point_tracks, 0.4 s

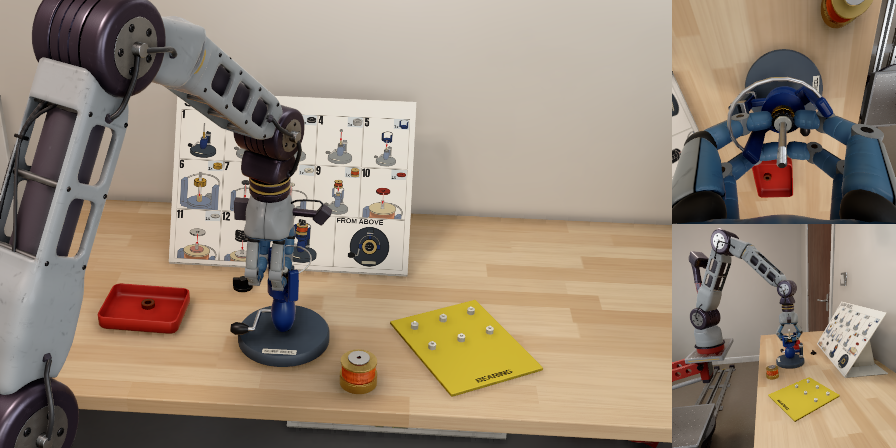R -99 84 1538, -2 86 50, -14 50 -86, 19, tips 18 -18 131, 18 17 131, -18 10 128, -18 -10 128. Camera 952, 1 -87 -50
0: (269.2, 209.7, 1.477)
1: (272.5, 271.4, 1.554)
2: (267.6, 285.4, 1.521)
3: (0.018, -0.018, 0.131)
4: (0.018, 0.017, 0.131)
5: (-0.018, 0.010, 0.128)
6: (-0.018, -0.010, 0.128)

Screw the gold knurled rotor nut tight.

0: (269.7, 209.1, 1.481)
1: (276.4, 270.7, 1.558)
2: (265.2, 284.6, 1.525)
3: (0.018, -0.019, 0.131)
4: (0.018, 0.019, 0.131)
6: (-0.018, -0.010, 0.127)
